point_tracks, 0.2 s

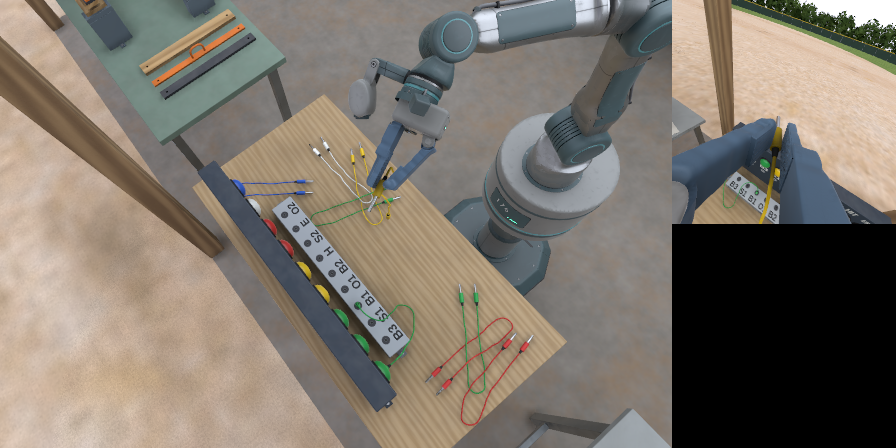R 69 -70 723, -43 89 16, -85 -46 26, 12. Base. Camera 1382, -9 -35 -93
0: (409.2, 114.6, 0.704)
1: (384.7, 185.1, 0.719)
2: (368.1, 176.9, 0.727)
base: (0.000, 0.000, 0.000)

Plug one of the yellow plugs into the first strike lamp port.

0: (409.3, 114.6, 0.703)
1: (381.7, 183.6, 0.720)
2: (371.2, 178.4, 0.725)
